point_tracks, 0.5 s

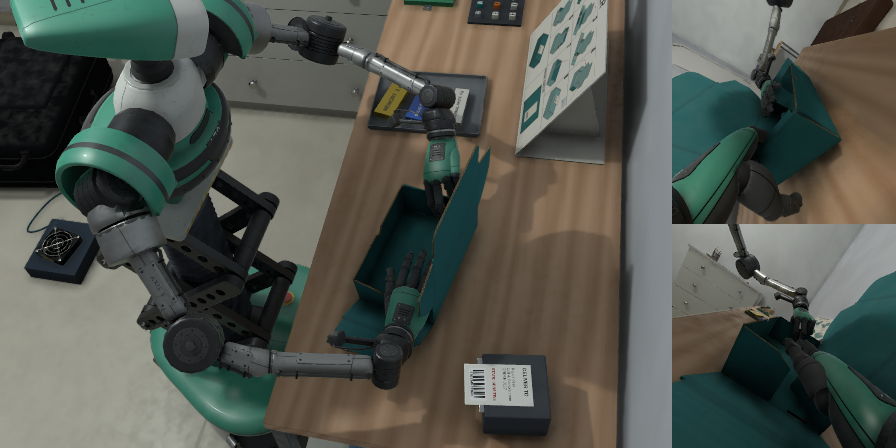R 136 160 1479, 18 11 98, 26 -96 6, 30, tips 54 104 76, 27 143 97, 4 153 102, -17 145 98, -40 122 86. L 233 -43 1571, 37 78 51, 33 -62 71, 52, tips 15 -13 124, 23 -80 126, 6 -80 125, -9 -38 63, -21 -39 59. Base. Camera 1290, -11 -60 -79
0: (397.5, 303.6, 1.362)
1: (400.3, 316.0, 1.477)
2: (406.8, 291.6, 1.480)
3: (0.054, 0.104, 0.076)
4: (0.027, 0.143, 0.097)
5: (0.004, 0.153, 0.102)
6: (-0.017, 0.145, 0.098)
7: (-0.040, 0.122, 0.086)
10: (428.3, 155.5, 1.510)
11: (449.5, 192.3, 1.596)
12: (441.8, 212.9, 1.546)
13: (0.015, -0.013, 0.124)
14: (0.023, -0.080, 0.126)
15: (0.006, -0.080, 0.125)
16: (-0.009, -0.038, 0.063)
17: (-0.021, -0.039, 0.059)
base: (0.000, 0.000, 0.000)

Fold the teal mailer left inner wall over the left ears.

0: (398.3, 304.1, 1.363)
1: (400.0, 316.2, 1.480)
2: (406.5, 292.1, 1.483)
3: (0.055, 0.104, 0.075)
4: (0.027, 0.143, 0.096)
6: (-0.018, 0.145, 0.097)
7: (-0.040, 0.123, 0.085)
10: (425.3, 156.3, 1.511)
11: (447.2, 195.9, 1.589)
12: (439.0, 211.9, 1.551)
13: (0.015, -0.014, 0.124)
14: (0.022, -0.064, 0.125)
15: (0.006, -0.072, 0.123)
16: (-0.011, -0.048, 0.074)
17: (-0.022, -0.039, 0.059)
